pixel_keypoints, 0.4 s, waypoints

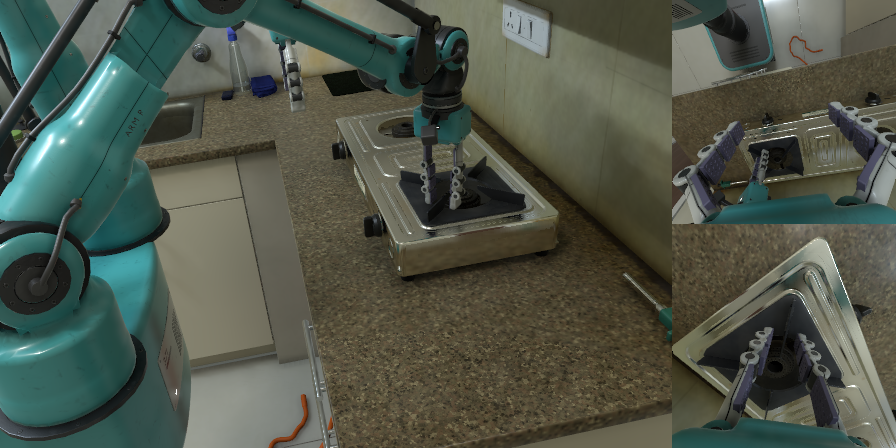R 188 -52 1041, 10 86 50, -81 -22 54, 34. L -73 -220 1051, 10 86 50, -16 -48 86, 116. Camera 619, -10 -86 -50

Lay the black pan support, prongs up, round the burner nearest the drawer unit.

R580324440603433437563421451 L448211500455298500462332500
